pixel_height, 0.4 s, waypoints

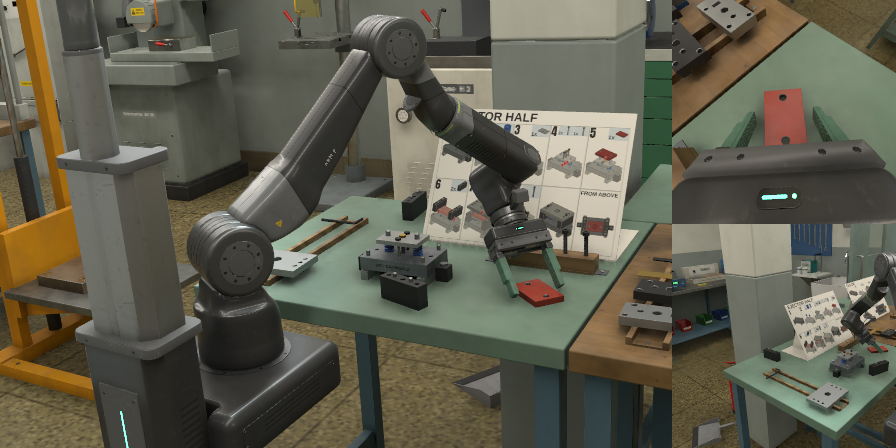R 312 633 1463, 21 73 -66, -95 0 -30, 82. Base. Camera 652, -3 31 95, 100 8 0

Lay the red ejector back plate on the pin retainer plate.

R535285017501500500460 B500500500
